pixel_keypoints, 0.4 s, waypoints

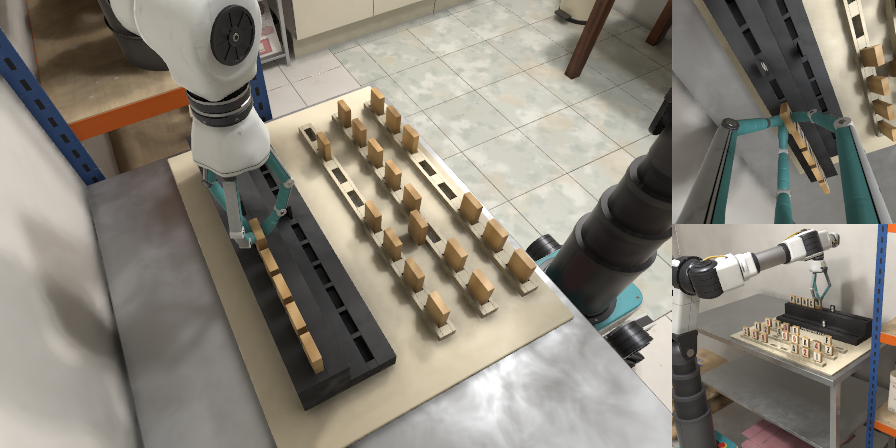R -113 12 598, -1 62 79, 86 40 -31, 6, tips 0 -5 199, 14 9 199, -5 2 197. Base. Camera 1457, -5 -58 -81

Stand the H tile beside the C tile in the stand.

R403428519411515515423523518t500511496i483487492m511495495 B500500500
